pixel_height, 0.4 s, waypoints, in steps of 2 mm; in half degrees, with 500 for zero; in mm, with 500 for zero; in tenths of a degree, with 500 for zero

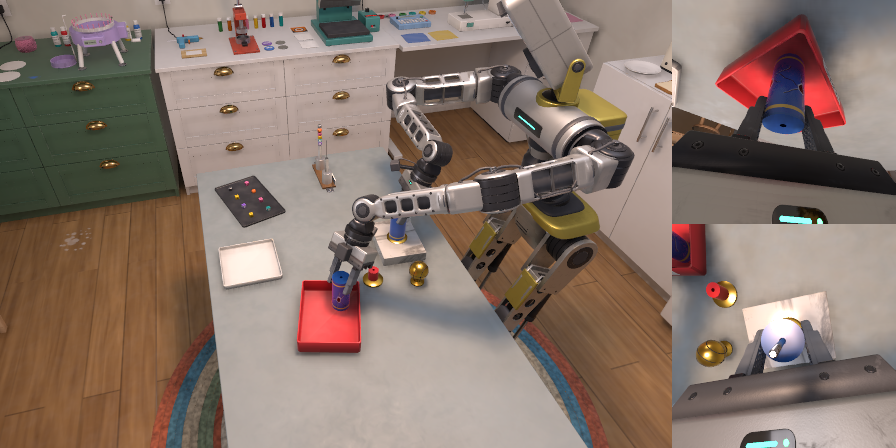R 177 871 1095, -42 90 -10, -23 0 97, 44. L 11 902 859, -31 90 -30, 70 0 -72, 44. Base. Camera 1787, 0 64 77, 100 0 0

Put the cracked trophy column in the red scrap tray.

R397214458500500500532 L339283442500500500530 B500500500
